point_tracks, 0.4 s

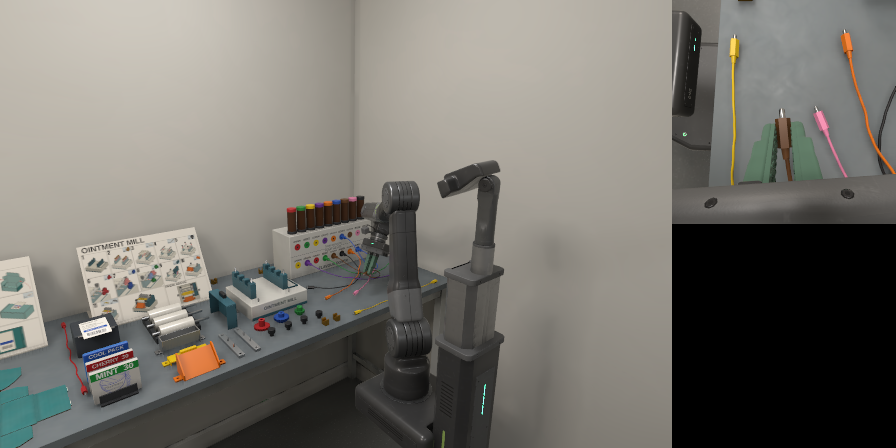R 127 184 1642, -32 94 -7, -70 -19 69, 12. Base. Camera 732, -1 -96 -27
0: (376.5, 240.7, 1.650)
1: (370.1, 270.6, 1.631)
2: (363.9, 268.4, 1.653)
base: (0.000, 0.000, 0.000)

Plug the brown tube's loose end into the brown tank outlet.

0: (378.3, 229.3, 1.677)
1: (367.5, 257.1, 1.674)
2: (364.9, 255.5, 1.691)
